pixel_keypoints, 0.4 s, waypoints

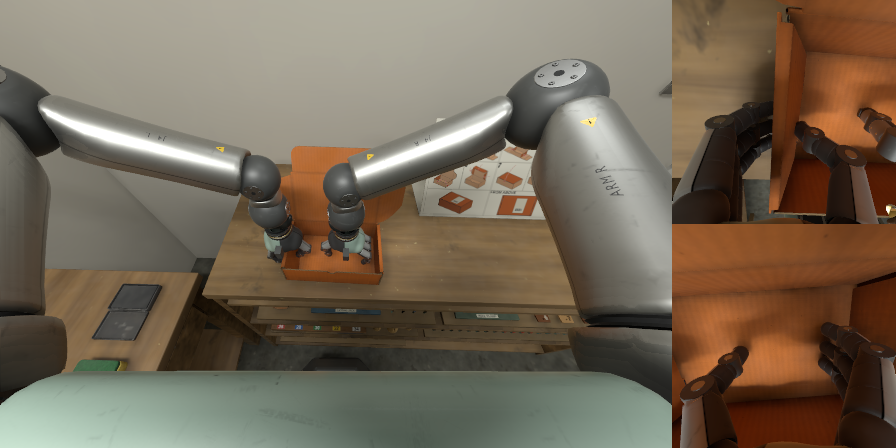R 31 85 655, 5 47 88, 100 2 -6, 83, tips 0 -52 145, 23 50 147, 0 50 147, -23 49 147. L -127 84 641, 1 49 87, 100 5 -4, 18, tips 0 20 142, 23 -16 145, 0 -16 145, -23 -16 146. Base. Head 0 53. Camera 596, 0 -60 -80

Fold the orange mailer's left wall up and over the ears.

R510522516494544513525546517t500502500i500500500m500500500r500493502 L446517515459545513451544512t500481492i500510496m500508497r500510496 B500500500
